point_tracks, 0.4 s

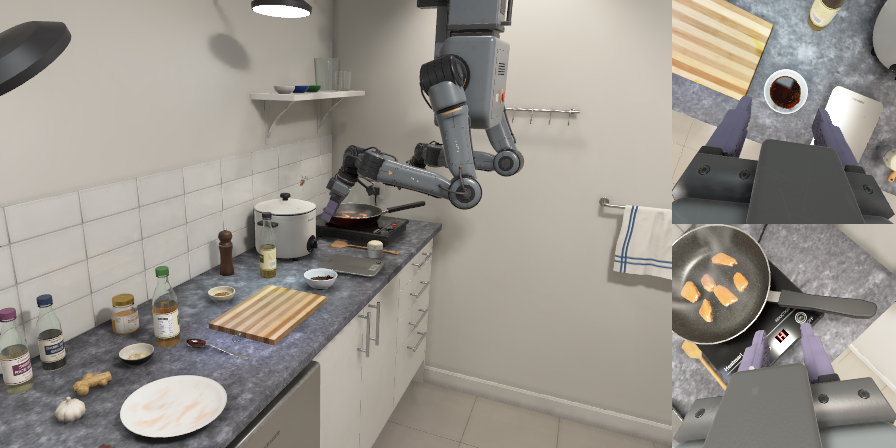R 297 -169 2283, -32 60 73, 87 -13 48, 38. L -22 -32 1709, -42 84 33, 20 -27 94, 72. Base. Camera 708, 1 -96 -28
0: (414.5, 165.7, 2.195)
1: (397.4, 185.1, 2.269)
2: (408.2, 183.9, 2.296)
10: (343.8, 181.3, 1.670)
11: (331.1, 209.8, 1.752)
12: (325.1, 216.7, 1.666)
base: (0.000, 0.000, 0.000)

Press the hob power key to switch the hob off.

0: (414.6, 159.5, 2.178)
1: (392.6, 180.5, 2.236)
2: (413.7, 178.3, 2.291)
10: (343.8, 181.3, 1.670)
11: (331.7, 209.0, 1.763)
12: (324.3, 217.6, 1.656)
